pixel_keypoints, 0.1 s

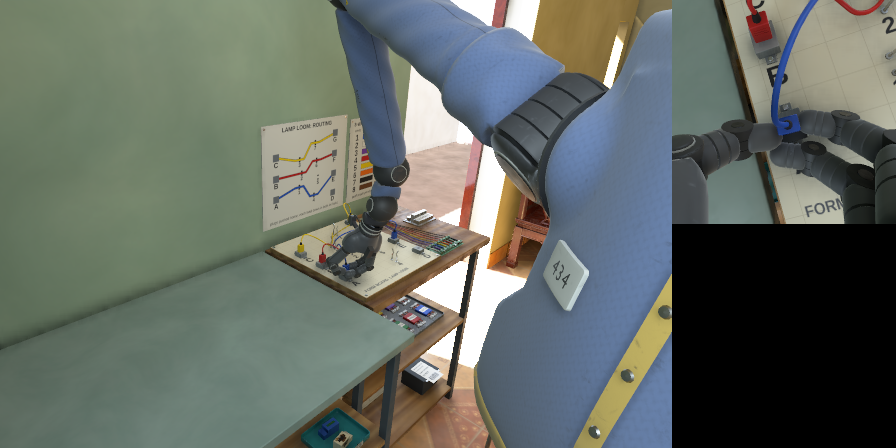R 26 139 1311, -34 69 64, 88 -1 48, 0, tips 0 -13 159, 15 20 160, -15 -1 156. Base. Camera 684, 5 -92 -40

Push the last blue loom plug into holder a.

R523529501504571501510571501t500513492i500480489m500497497 B500500500
